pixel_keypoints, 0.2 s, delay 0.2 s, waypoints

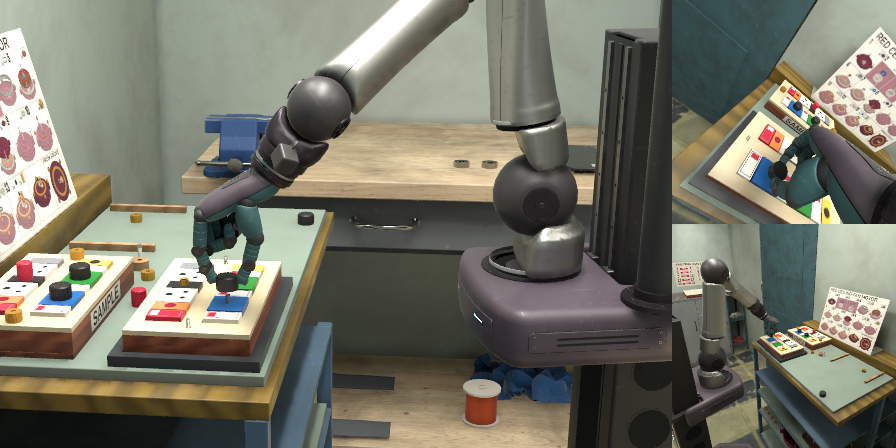R -135 61 1331, 0 96 29, -100 -3 8, 12, tips 16 29 124, 15 65 125, 7 45 63, -10 43 56, -22 41 51. Base. Camera 547, 0 -96 -29

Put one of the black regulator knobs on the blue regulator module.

R390439502400578501385577501t501514496i502486496m500500500r500500500l501498502 B500500500
